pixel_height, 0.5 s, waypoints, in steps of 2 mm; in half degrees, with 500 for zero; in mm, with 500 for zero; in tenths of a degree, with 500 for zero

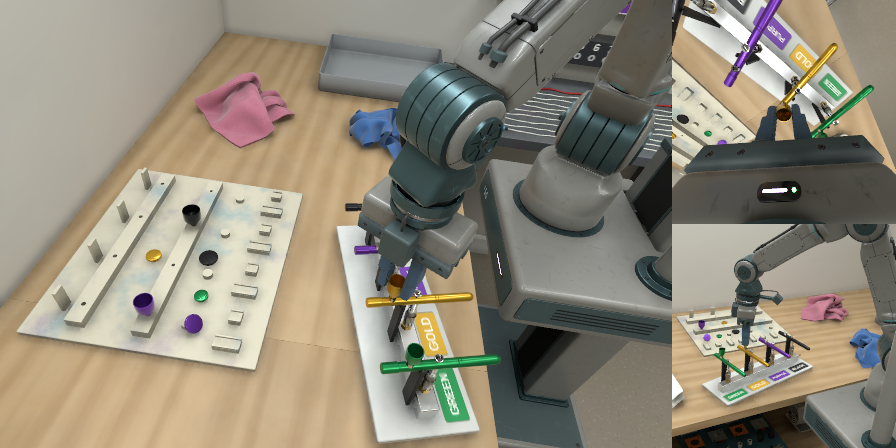R 112 402 319, 0 100 1, 79 1 -61, 21. Base. Camera 1341, 7 70 71, 100 -9 0

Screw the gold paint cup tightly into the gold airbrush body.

R397281470500536501515 B500500500
